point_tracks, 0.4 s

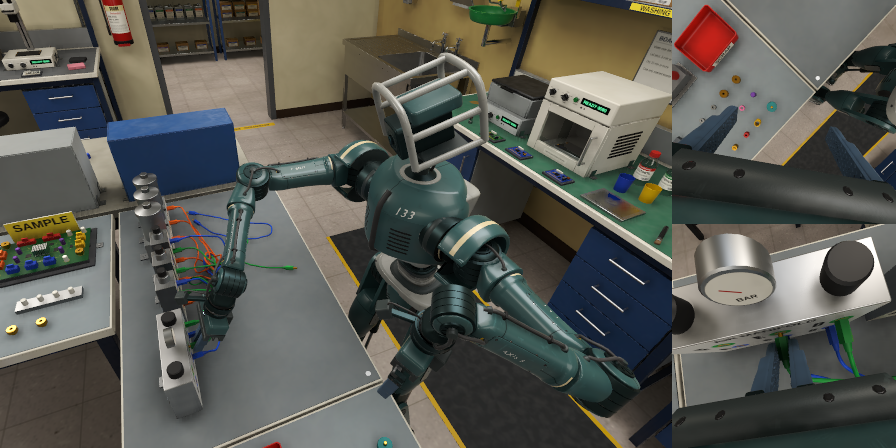R -343 297 967, -49 78 39, -40 -59 70, 13. L 120 262 715, -24 65 72, 59 -49 64, 110. Base. Camera 940, 3 -78 -62
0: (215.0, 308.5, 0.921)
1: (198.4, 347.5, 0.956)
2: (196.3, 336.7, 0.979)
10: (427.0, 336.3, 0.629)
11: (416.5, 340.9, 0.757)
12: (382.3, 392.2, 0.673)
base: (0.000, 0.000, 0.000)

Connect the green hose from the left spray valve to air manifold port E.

0: (203.5, 312.1, 0.910)
1: (187.4, 349.1, 0.951)
2: (186.5, 342.5, 0.965)
10: (425.5, 338.0, 0.628)
11: (415.3, 342.1, 0.756)
12: (380.9, 393.8, 0.673)
